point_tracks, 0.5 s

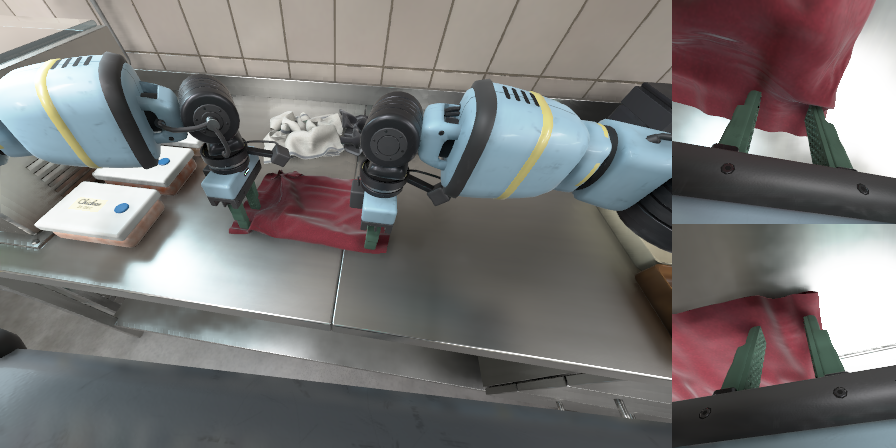R 67 18 462, -2 64 77, -15 76 -64, 37. L -174 -22 492, -1 64 77, -16 76 -64, 43. Base. Head 6 53. Camera 392, 0 -61 -79
0: (380.5, 183.7, 0.371)
1: (371.3, 220.9, 0.481)
2: (369.5, 244.6, 0.444)
10: (229.3, 162.6, 0.400)
11: (242.4, 224.1, 0.472)
12: (254.4, 201.3, 0.512)
base: (0.000, 0.000, 0.000)
head: (0.098, 0.918)

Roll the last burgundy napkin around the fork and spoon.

0: (380.2, 185.8, 0.371)
1: (370.8, 225.6, 0.476)
2: (369.5, 242.8, 0.449)
10: (228.7, 164.8, 0.400)
11: (243.9, 222.2, 0.478)
12: (252.3, 206.5, 0.505)
head: (0.096, 0.918)
